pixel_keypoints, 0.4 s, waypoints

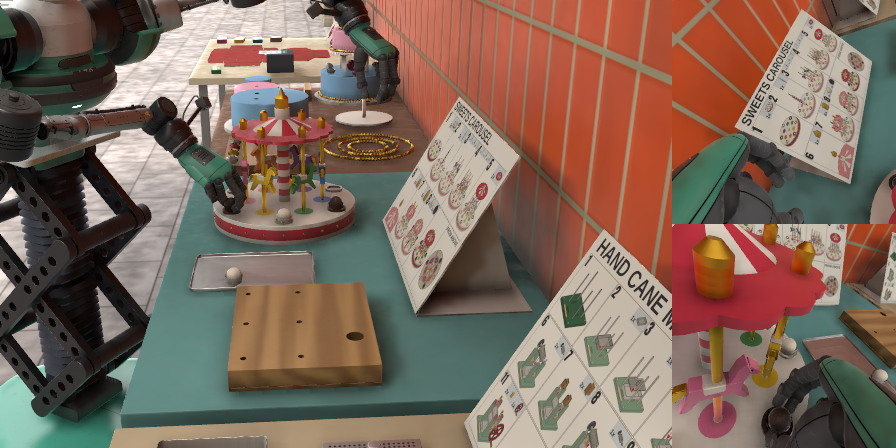R -215 -46 1612, 22 78 59, 78 22 -59, 23, tips 15 27 124, 24 65 125, 6 66 124, -9 41 61, -21 40 56. L 78 -270 1637, 0 93 36, -77 -23 59, 28, tips 15 -25 125, 24 -69 125, 7 -69 125, -10 -40 66, -22 -39 60. Base. Camera 573, -1 -93 -37

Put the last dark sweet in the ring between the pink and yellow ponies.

R373382494383452495400459493t500497500i500504500m500503500r500500500l500500500 L537251461522340460547346457t500506500i500494500m500494500r500500500l500500500 B500500500
